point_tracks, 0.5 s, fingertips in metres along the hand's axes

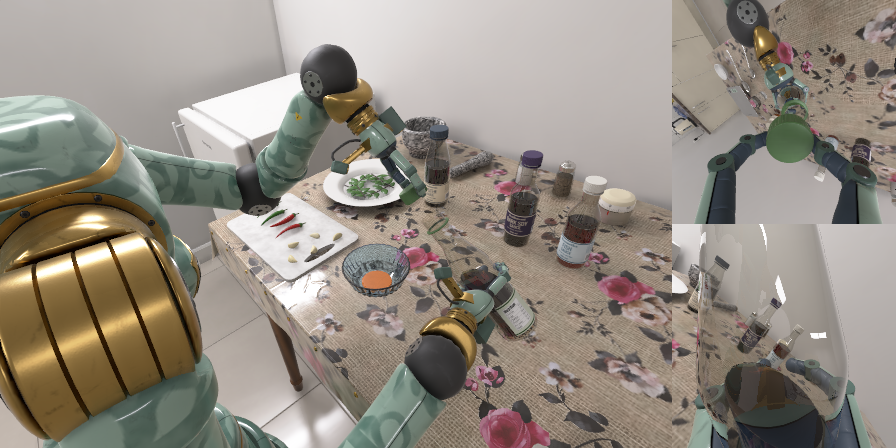R 213 59 518, 60 -57 56, 49 -29 -82, 11, tips 0 -15 93, 0 6 93. L 99 -41 471, 62 77 12, -9 -8 99, 25, tips 0 22 95, 0 -14 96. Camera 542, -11 -80 -58
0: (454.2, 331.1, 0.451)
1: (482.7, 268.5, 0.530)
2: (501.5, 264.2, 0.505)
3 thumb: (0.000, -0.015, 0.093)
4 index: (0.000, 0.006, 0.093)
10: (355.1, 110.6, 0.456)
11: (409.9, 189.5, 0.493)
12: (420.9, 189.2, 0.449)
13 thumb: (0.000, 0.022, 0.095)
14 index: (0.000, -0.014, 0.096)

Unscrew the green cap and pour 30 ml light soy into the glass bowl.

0: (450.7, 305.9, 0.507)
1: (464.2, 249.9, 0.594)
2: (474.0, 244.6, 0.579)
3 thumb: (0.000, 0.009, 0.079)
4 index: (0.000, -0.016, 0.082)
10: (342.7, 94.5, 0.453)
11: (400.4, 174.8, 0.482)
12: (407.1, 173.7, 0.452)
13 thumb: (0.000, -0.005, 0.083)
14 index: (0.000, 0.023, 0.067)
